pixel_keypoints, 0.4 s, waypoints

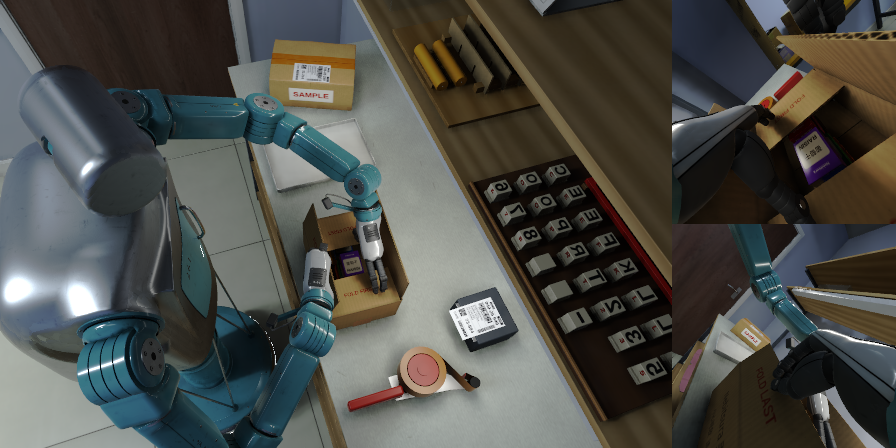R -41 82 1057, 2 -9 100, 12 -99 -10, 0, tips 15 39 125, 21 55 125, 4 53 125. L 74 96 1166, -2 53 85, -30 -81 50, 96, tips 14 37 105, 21 -130 107, 4 -131 108. Base. Camera 1161, 4 -49 -87

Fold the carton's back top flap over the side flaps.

R486570527492565524495548523t500499500i500500500m500501500 L532521505521526504536586506t499500499i500500499m500507503 B500500500
